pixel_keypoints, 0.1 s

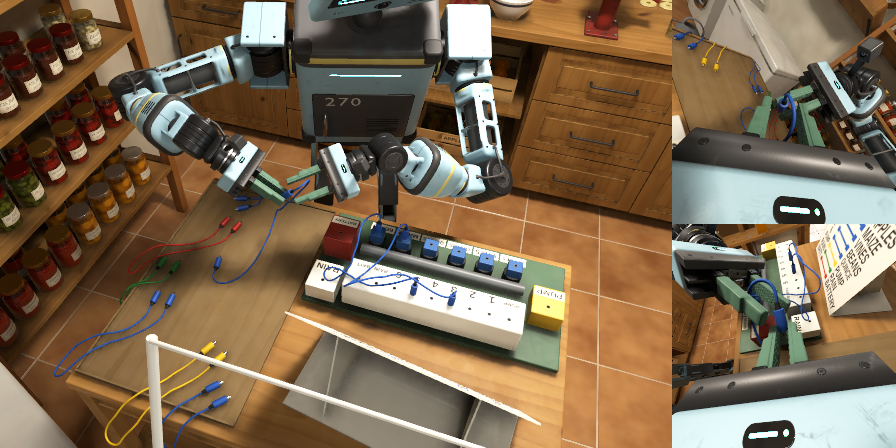R -117 -59 1141, 80 56 19, -33 69 -65, 13. L -83 -70 1129, -92 38 -10, -39 -92 11, 34. Base. Camera 1023, 1 -68 -73

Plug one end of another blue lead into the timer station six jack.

R396407500446452496442461504 L508420499449434498459469498 B500500500
